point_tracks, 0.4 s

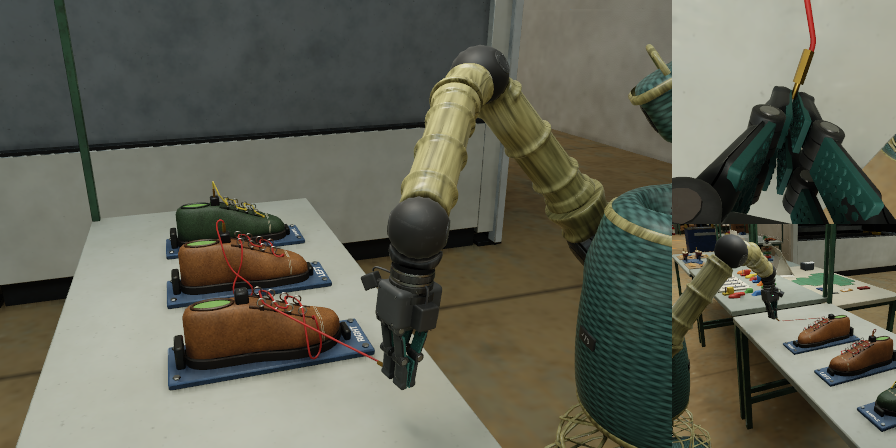R 96 223 865, -8 94 32, 86 -10 50, 2. Camera 1426, -1 -94 -35
0: (407.8, 298.4, 0.827)
1: (392.0, 371.1, 0.860)
2: (403.8, 367.8, 0.871)

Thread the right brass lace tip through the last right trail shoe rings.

0: (465.6, 323.0, 0.810)
1: (453.6, 395.9, 0.846)
2: (463.1, 391.3, 0.856)
